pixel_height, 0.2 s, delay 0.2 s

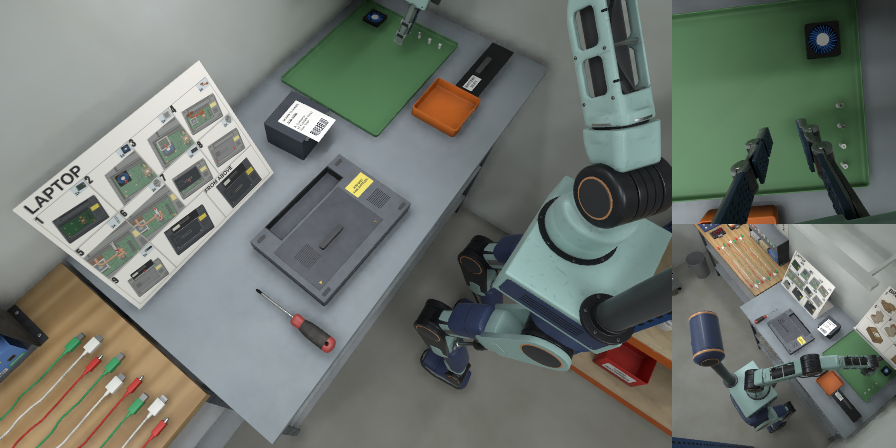R 183 798 969, -18 98 13, 47 -3 88, 36. Base. Camera 884, 0 89 45, 100 0 0

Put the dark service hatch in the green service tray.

R393057086499474495500 B500500500
